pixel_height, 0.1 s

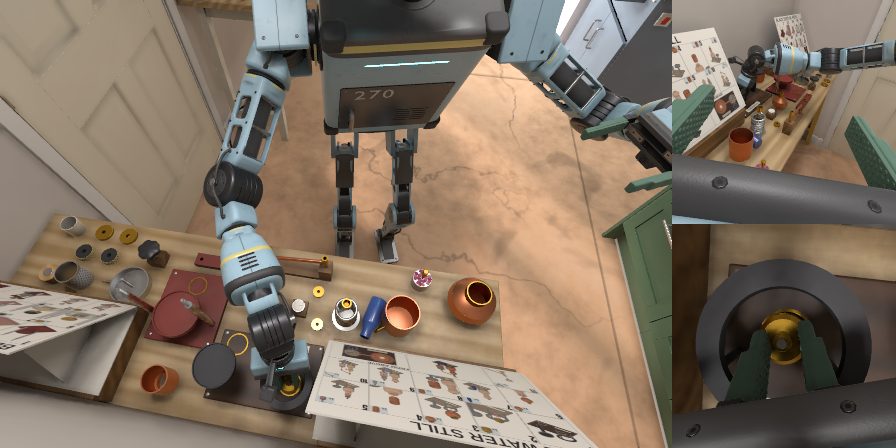R -115 846 81, 5 94 -34, -99 -1 -16, 24. L 457 466 388, -97 11 -24, -23 5 97, 110. Base. Camera 900, -1 87 49, 100 1 0

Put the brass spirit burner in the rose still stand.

R286379062500500500506 L611157434 B500500500
